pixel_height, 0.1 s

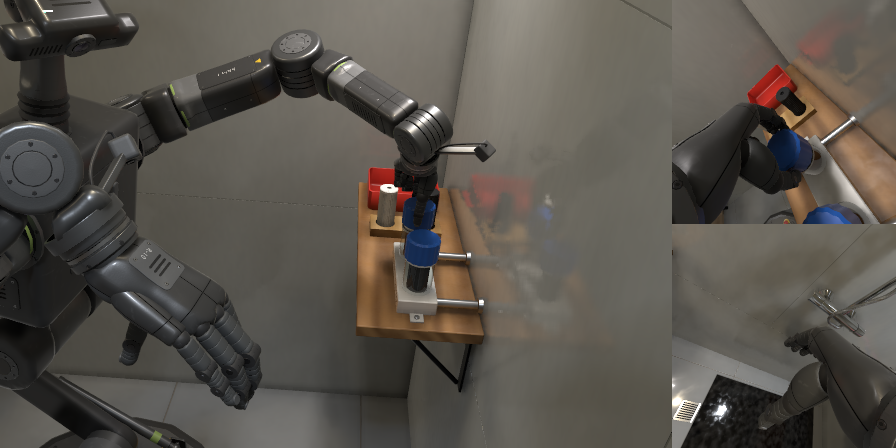R -113 414 418, 0 100 0, 98 0 -19, 96, tips 15 -12 123, 21 106 124, 4 106 125, -13 107 122, -28 104 102. L 188 557 989, 0 100 0, -15 1 -99, 54, tips 14 -12 124, 24 -81 125, 6 -81 125, -10 -43 56, -22 -42 51. Base. Camera 688, 3 52 86, 100 -6 0

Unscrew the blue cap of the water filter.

R187363275 L418208133499502500502t500502500i500499500m500500500r500500500l500500500 B500500500
